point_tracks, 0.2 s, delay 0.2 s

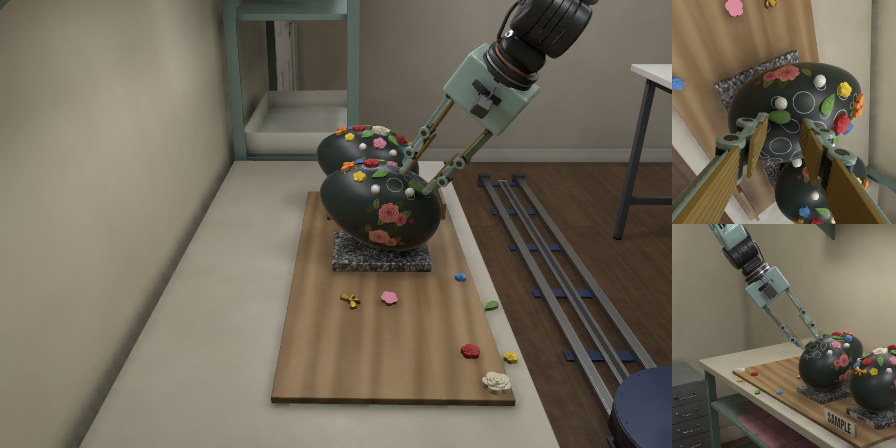R 158 -95 1088, -45 60 66, -73 -67 10, 43. Base. Camera 1446, -1 -90 -43
0: (460.5, 124.4, 1.009)
1: (434.6, 182.3, 1.085)
2: (408.9, 159.6, 1.092)
base: (0.000, 0.000, 0.000)

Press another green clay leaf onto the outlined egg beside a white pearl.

0: (467.8, 131.0, 1.007)
1: (434.6, 183.4, 1.086)
2: (414.0, 162.4, 1.089)
